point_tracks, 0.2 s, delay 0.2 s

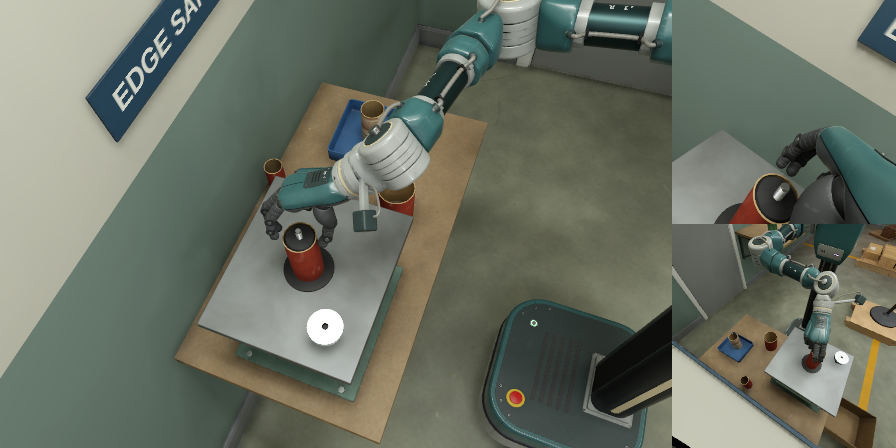R -59 16 839, -16 61 77, -97 -24 -1, 59, tips 15 7 124, 23 81 125, 7 81 126, -10 43 56, -22 42 51. Base. Camera 1758, -8 -49 -87
0: (305.9, 181.1, 0.747)
1: (321.5, 239.3, 0.840)
2: (272.3, 227.2, 0.839)
3: (0.015, 0.007, 0.124)
4: (0.023, 0.081, 0.125)
5: (0.007, 0.081, 0.126)
6: (-0.010, 0.043, 0.056)
7: (-0.022, 0.042, 0.051)
base: (0.000, 0.000, 0.000)

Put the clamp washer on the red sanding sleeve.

0: (302.4, 179.6, 0.684)
1: (333.5, 238.9, 0.781)
2: (261.3, 231.8, 0.775)
3: (0.015, -0.003, 0.125)
4: (0.023, 0.096, 0.125)
5: (0.007, 0.097, 0.126)
6: (-0.010, 0.041, 0.063)
7: (-0.022, 0.041, 0.057)
